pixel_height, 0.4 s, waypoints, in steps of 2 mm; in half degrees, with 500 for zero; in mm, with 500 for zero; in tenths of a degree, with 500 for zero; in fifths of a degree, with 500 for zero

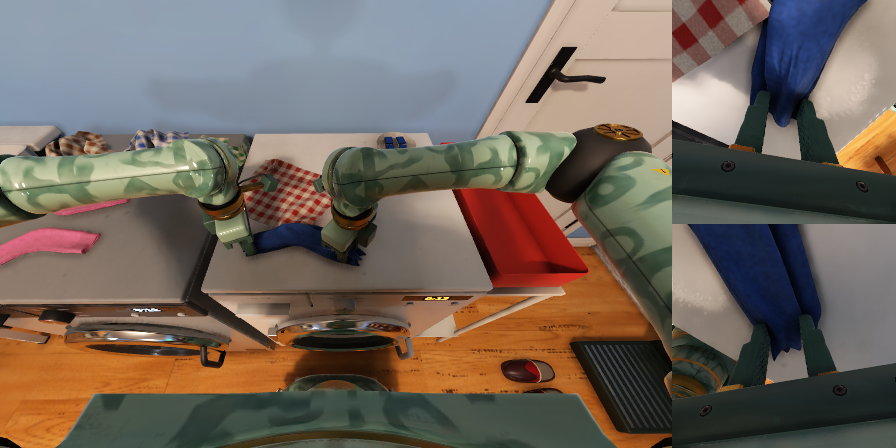R 25 421 232, -1 100 -1, 60 1 80, 29. L -191 424 253, 1 100 -2, 37 -2 -93, 27. Base. Head 0 54. Camera 1295, 0 81 58, 100 0 0

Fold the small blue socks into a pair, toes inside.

R352246448500500500500 L242239447500500500503 B500500500
